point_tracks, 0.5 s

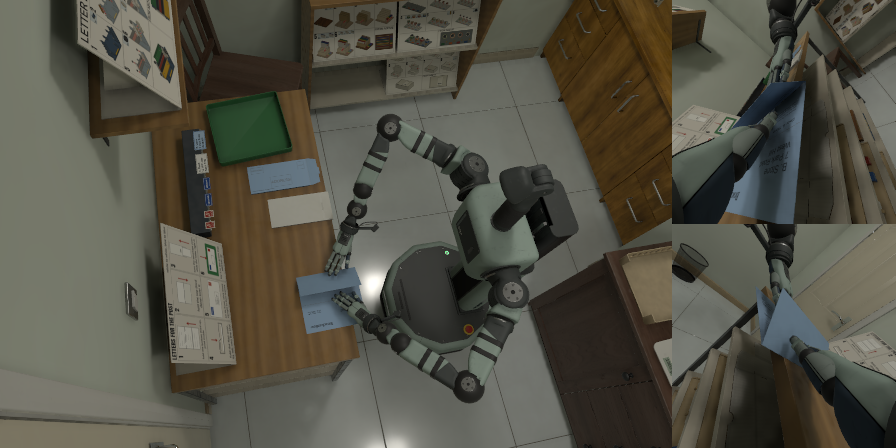R 17 123 1881, -17 57 81, -38 72 -58, 26, tips 46 87 63, 22 121 81, 4 129 85, -14 121 82. L 61 302 1815, -23 22 95, 69 72 0, 19, tips 46 -87 62, 22 -116 87, 4 -121 93, -15 -121 83. Base. Camera 2589, 7 -37 -93
0: (346.1, 239.2, 1.784)
1: (342.2, 252.6, 1.894)
2: (337.4, 262.2, 1.867)
3: (0.046, 0.087, 0.063)
4: (0.022, 0.121, 0.081)
5: (0.004, 0.129, 0.085)
6: (-0.014, 0.121, 0.082)
10: (362.3, 308.0, 1.701)
11: (356.4, 314.2, 1.815)
12: (348.7, 306.1, 1.815)
13: (0.046, -0.087, 0.062)
14: (0.022, -0.116, 0.087)
15: (0.004, -0.121, 0.093)
16: (-0.015, -0.121, 0.083)
base: (0.000, 0.000, 0.000)

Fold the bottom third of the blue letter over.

0: (346.0, 239.6, 1.786)
1: (342.2, 252.9, 1.896)
2: (337.5, 262.4, 1.869)
4: (0.022, 0.122, 0.080)
5: (0.004, 0.129, 0.086)
10: (365.2, 323.1, 1.677)
11: (359.5, 328.8, 1.791)
12: (351.2, 320.2, 1.791)
13: (0.047, -0.087, 0.062)
14: (0.023, -0.120, 0.082)
15: (0.004, -0.125, 0.090)
16: (-0.015, -0.121, 0.082)
